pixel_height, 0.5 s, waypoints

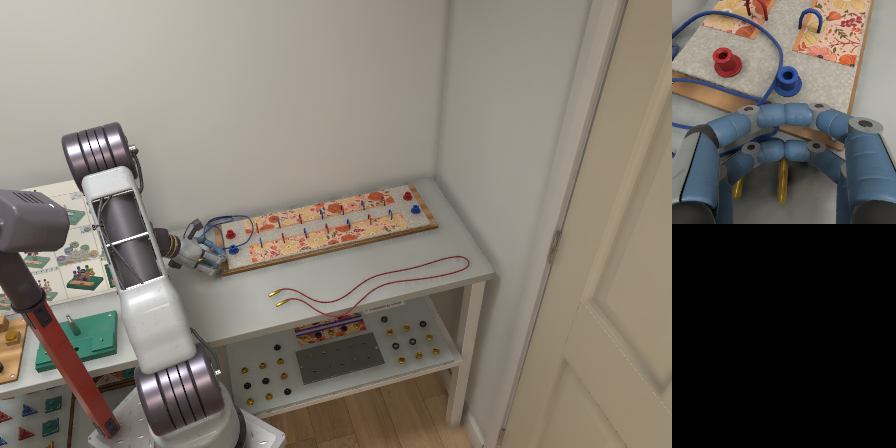R -370 1067 1083, 58 70 41, 58 -1 -81, 0, tips 18 -4 130, 18 5 131, -18 6 131, -18 -7 131. Camera 1082, -3 66 75, 100 5 0

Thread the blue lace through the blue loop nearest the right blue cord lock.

R218256023500501499501t500520482i500468470m500468470r500532470
